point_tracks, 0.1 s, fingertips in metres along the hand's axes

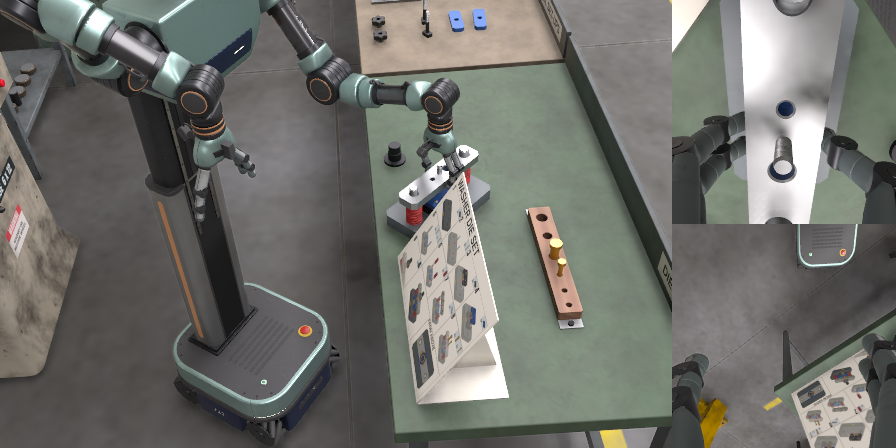R -217 -63 1516, 7 71 70, 54 -62 57, 126, tips 0 -75 146, 12 74 147, -12 74 147. L 261 -125 1981, 8 72 69, -71 -45 55, 53, tips 0 36 145, 12 -35 147, -12 -35 147. Base. Camera 2358, -7 -71 -70
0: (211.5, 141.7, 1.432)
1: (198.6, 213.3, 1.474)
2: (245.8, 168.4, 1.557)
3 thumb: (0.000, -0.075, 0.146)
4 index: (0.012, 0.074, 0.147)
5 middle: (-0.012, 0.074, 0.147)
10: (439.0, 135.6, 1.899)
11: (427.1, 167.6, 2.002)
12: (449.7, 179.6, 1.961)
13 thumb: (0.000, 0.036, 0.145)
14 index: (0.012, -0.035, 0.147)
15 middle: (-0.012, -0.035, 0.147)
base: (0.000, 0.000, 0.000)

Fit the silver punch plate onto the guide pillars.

0: (210.6, 141.5, 1.432)
1: (197.7, 213.2, 1.474)
2: (244.9, 168.2, 1.557)
10: (438.4, 135.6, 1.899)
11: (428.9, 168.9, 1.998)
12: (446.9, 178.4, 1.965)
13 thumb: (0.000, 0.017, 0.140)
14 index: (0.012, -0.020, 0.144)
15 middle: (-0.012, -0.020, 0.144)
